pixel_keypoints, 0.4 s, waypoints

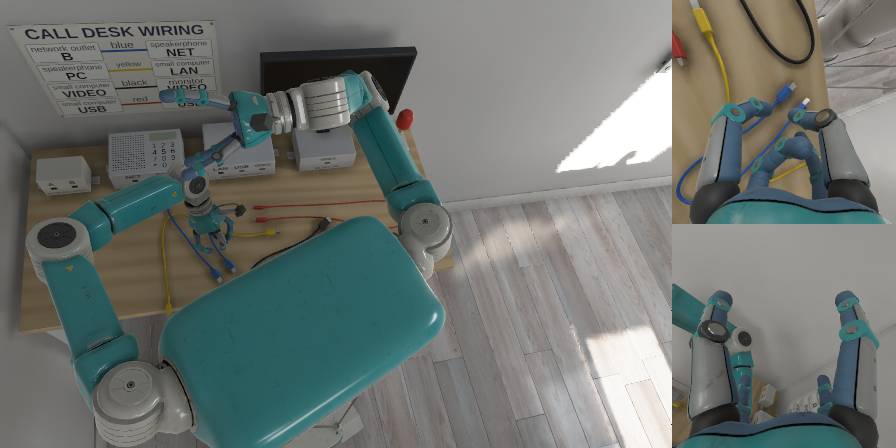R -219 -130 666, -95 24 -20, -30 -86 42, 126, tips 0 -73 123, 72 0 123, 0 72 123, -72 0 123. L -293 47 1173, 13 67 73, 69 47 -56, 0, tips 0 15 123, 26 0 123, 0 17 79, -26 0 123. Base. Camera 1196, 15 -44 -89

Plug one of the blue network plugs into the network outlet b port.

R428338499354426499337306499 L364491531382541529378535529t500500500i500500500m500500500r500500500 B503500500
